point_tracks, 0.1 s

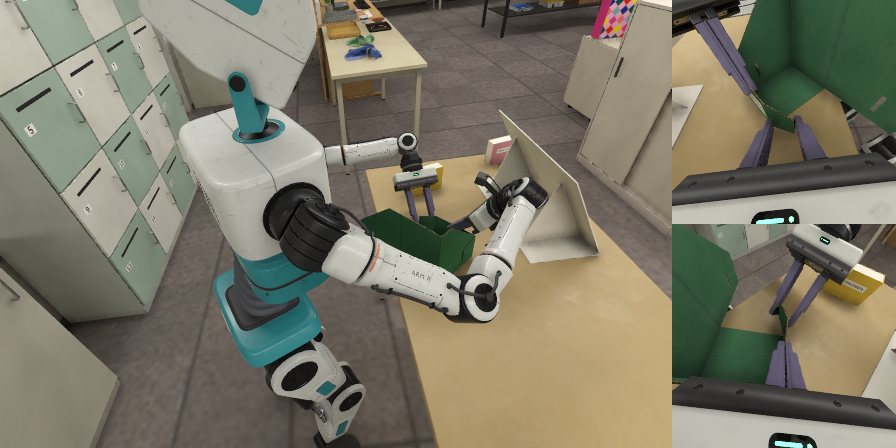R 337 10 1011, -33 29 90, 75 -50 43, 1. L 273 -1 1085, 19 97 -12, -98 19 -5, 40. Base. Camera 776, -11 -75 -65
0: (482.3, 213.4, 0.903)
1: (450.7, 228.5, 1.007)
2: (455.1, 224.8, 1.016)
10: (415.4, 185.2, 1.100)
11: (414.5, 224.5, 1.084)
12: (433.4, 220.9, 1.087)
base: (0.000, 0.000, 0.000)

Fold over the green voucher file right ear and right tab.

0: (481.6, 213.4, 0.905)
1: (450.1, 228.4, 1.009)
2: (454.3, 224.8, 1.017)
10: (413.8, 184.4, 1.104)
11: (414.9, 223.2, 1.088)
12: (430.2, 220.2, 1.091)
